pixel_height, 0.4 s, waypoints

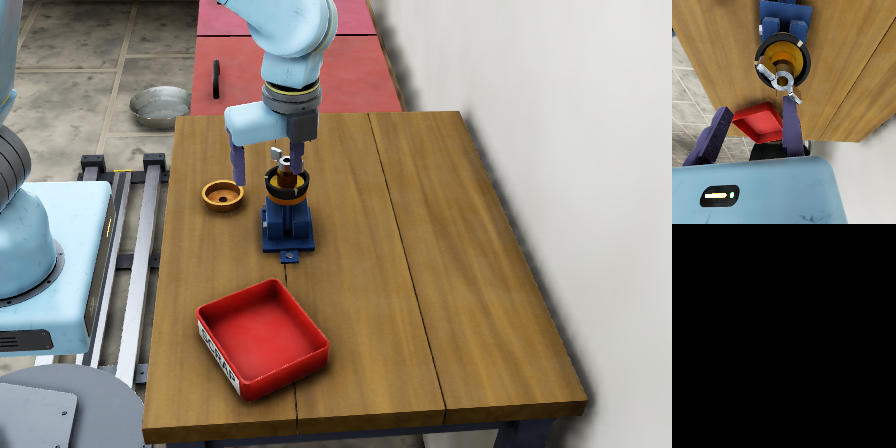R -33 535 760, -1 100 0, 91 0 41, 62. Camera 666, 3 64 77, 100 -4 0

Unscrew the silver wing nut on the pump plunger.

R310154127500506500500
